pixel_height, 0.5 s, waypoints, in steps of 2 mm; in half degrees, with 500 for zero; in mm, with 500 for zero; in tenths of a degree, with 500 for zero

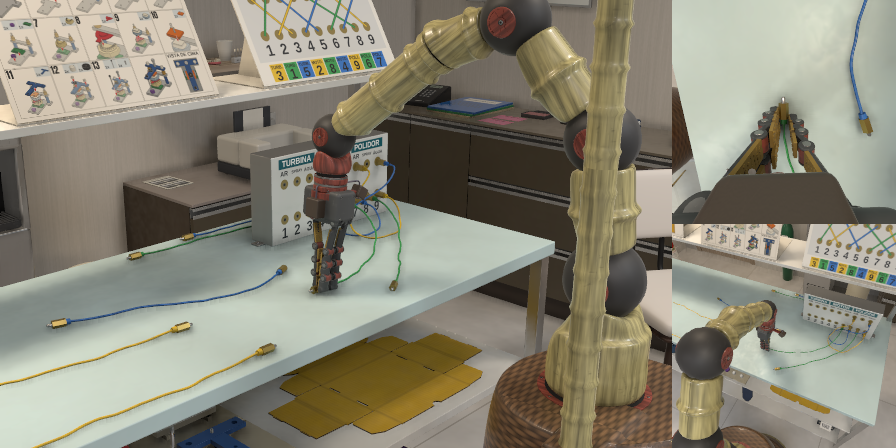R -22 624 1603, -7 99 -8, -73 0 69, 13. Base. Camera 1467, 0 30 95, 100 0 0

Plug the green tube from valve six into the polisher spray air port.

R334250441500521501487
